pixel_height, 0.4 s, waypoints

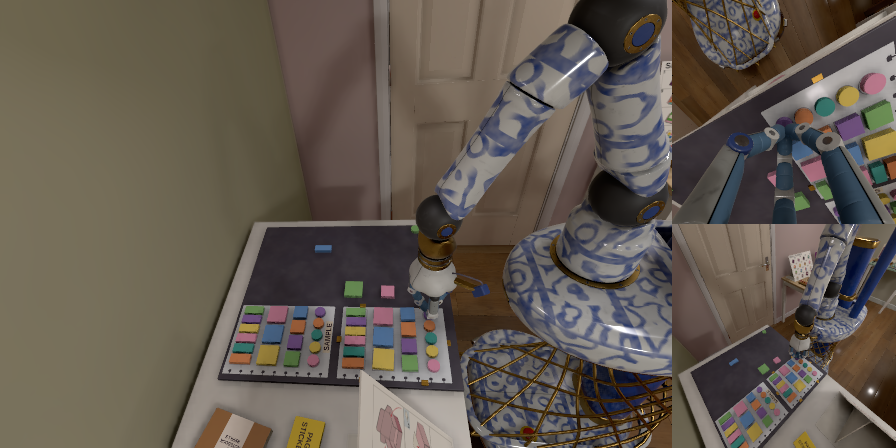R 122 676 458, 0 100 0, -90 0 -43, 0, tips 0 -6 147, 7 5 147, -6 4 148. Base. Camera 715, -7 68 73, 99 11 0

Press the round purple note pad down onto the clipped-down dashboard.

R428310027500500500501t500504498i496497497m506495497 B500500500
